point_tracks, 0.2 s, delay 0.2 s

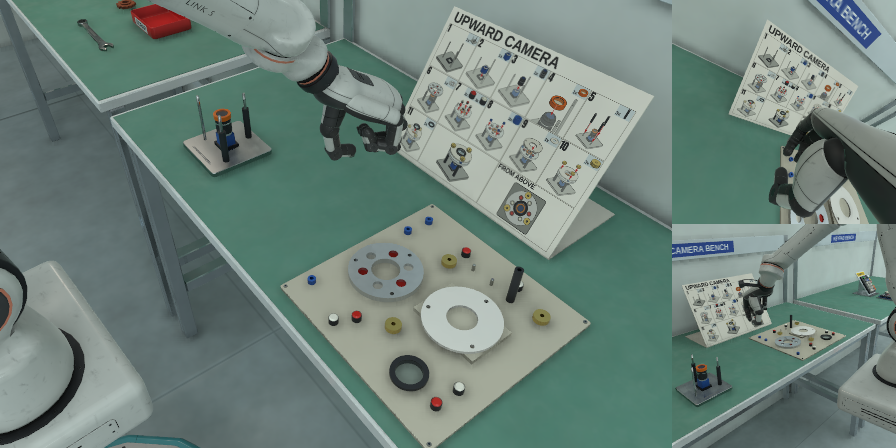R 48 -118 1010, 2 71 70, 95 -22 20, 12, tips 25 43 155, 25 90 156, 9 62 105, -14 57 94, -30 55 84. Camera 720, 0 -73 -68
0: (363.8, 93.6, 0.925)
1: (354.0, 155.9, 1.006)
2: (371.3, 152.3, 1.013)
3: (0.025, 0.043, 0.155)
4: (0.025, 0.090, 0.156)
5: (0.009, 0.062, 0.105)
6: (-0.014, 0.057, 0.094)
7: (-0.030, 0.055, 0.084)

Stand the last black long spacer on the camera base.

0: (404.5, 115.7, 0.887)
1: (391.4, 179.3, 0.967)
2: (407.8, 174.0, 0.976)
3: (0.025, 0.042, 0.155)
6: (-0.014, 0.057, 0.093)
7: (-0.030, 0.055, 0.085)
